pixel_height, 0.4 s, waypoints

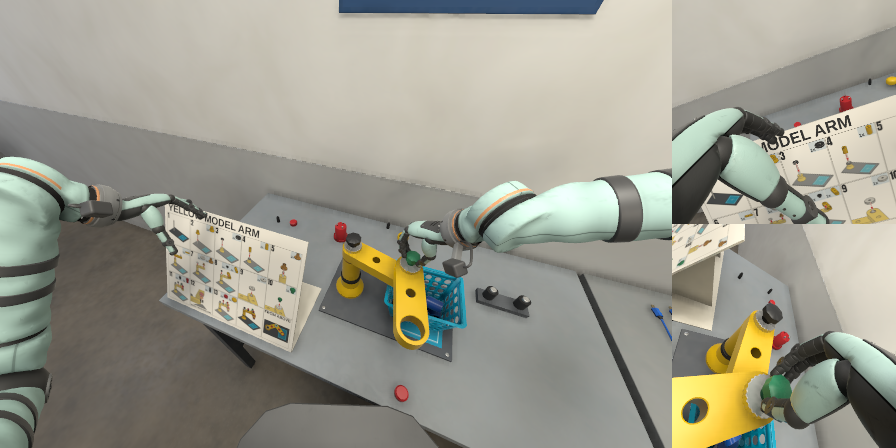R 158 371 283, 1 100 -2, -53 2 85, 20, tips 12 24 104, 21 55 105, 6 57 105. L -297 322 313, 42 91 -5, -11 0 -99, 81, tips 13 10 103, 18 -89 104, 3 -90 105. Base. Head 2 40. Camera 632, 0 70 72, 100 0 0

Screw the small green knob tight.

R411255262501583500485t502517495i498492498m499489496 L187230309i500500500 B500500500
